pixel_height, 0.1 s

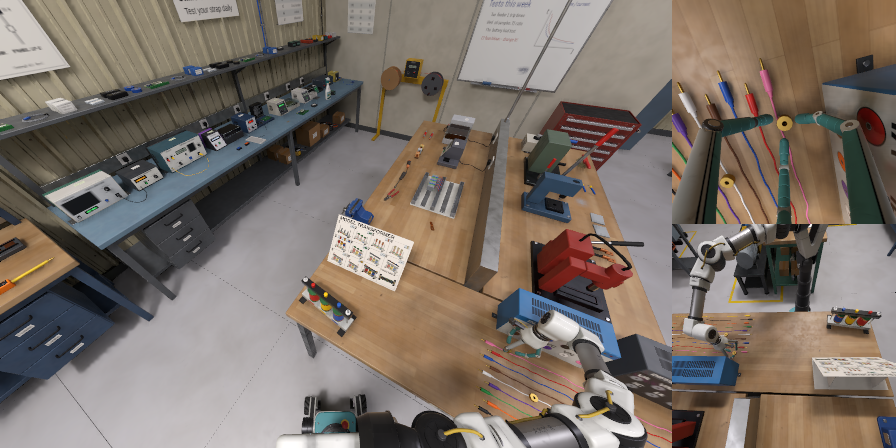R 763 1103 278, 0 100 0, 96 0 28, 39, tips 0 -26 199, 22 13 199, -22 13 199. Base. Camera 1136, -1 73 69, 100 1 0

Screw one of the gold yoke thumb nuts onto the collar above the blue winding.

R508348017500500500501t500500500i500500500m500500500 B500500500
